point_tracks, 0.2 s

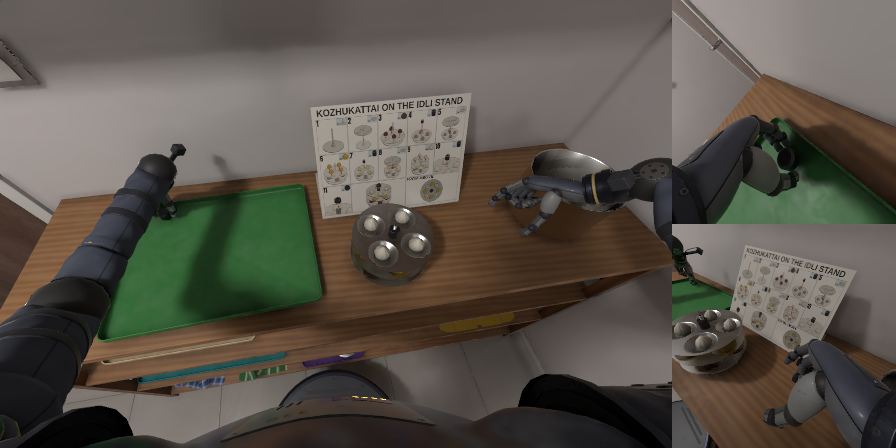R 393 -19 610, -45 68 58, -44 -74 51, 52, tips 15 1 124, 15 92 126, 6 44 74, -9 40 66, -21 39 60. L -493 -33 771, 0 57 82, 98 14 -10, 36, tips 15 -20 125, 23 -71 125, 6 -72 125, -10 -40 66, -22 -39 60. Base. Head -3 55. Camera 641, 0 -57 -82
0: (557.2, 173.3, 0.540)
1: (520.5, 226.4, 0.591)
2: (496.1, 203.6, 0.628)
3: (0.015, 0.001, 0.124)
4: (0.015, 0.092, 0.126)
5: (0.006, 0.044, 0.074)
6: (-0.009, 0.040, 0.066)
7: (-0.021, 0.039, 0.060)
10: (138.1, 182.4, 0.673)
11: (172.3, 212.9, 0.768)
12: (154.3, 210.2, 0.774)
13: (0.015, -0.020, 0.125)
14: (0.023, -0.071, 0.125)
15: (0.006, -0.072, 0.125)
16: (-0.010, -0.040, 0.066)
17: (-0.022, -0.039, 0.060)
base: (0.000, 0.000, 0.000)
head: (-0.060, 0.960)

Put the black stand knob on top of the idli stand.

0: (557.3, 173.3, 0.539)
1: (520.6, 226.5, 0.591)
2: (496.1, 203.6, 0.628)
5: (0.006, 0.044, 0.075)
10: (138.4, 182.8, 0.674)
11: (171.3, 212.9, 0.769)
12: (155.8, 210.6, 0.774)
13: (0.015, -0.024, 0.124)
14: (0.023, -0.066, 0.125)
15: (0.006, -0.068, 0.125)
16: (-0.010, -0.040, 0.067)
17: (-0.021, -0.040, 0.060)
